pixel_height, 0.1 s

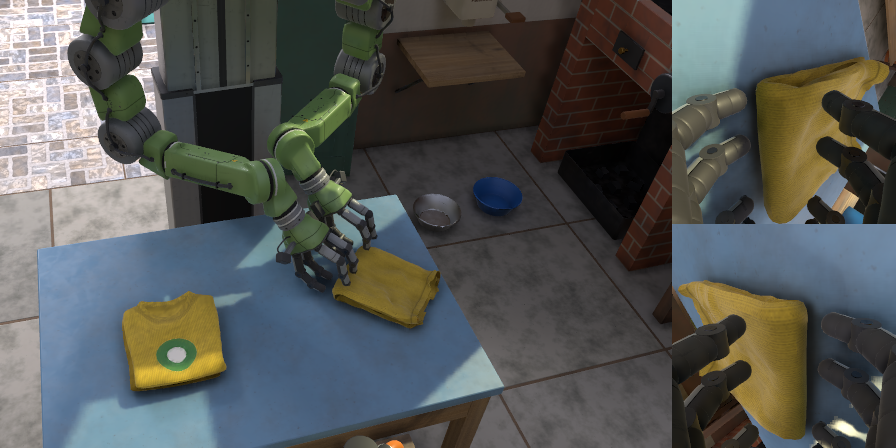R 88 1053 962, 62 75 -24, -69 66 30, 50, tips 19 -33 147, 18 33 146, -18 33 147, -18 -33 147. L 133 1052 1063, 60 74 -30, 68 -67 -30, 50, tips 19 33 146, 18 -33 146, -18 -33 146, -18 33 146. Base. Camera 1096, 6 68 73, 100 -8 0

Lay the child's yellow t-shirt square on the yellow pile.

R335277043500500500501t500500500i500500500m500500500r500500500 L356243041500500500501t500500500i500500500m500499500r500500500 B500500500
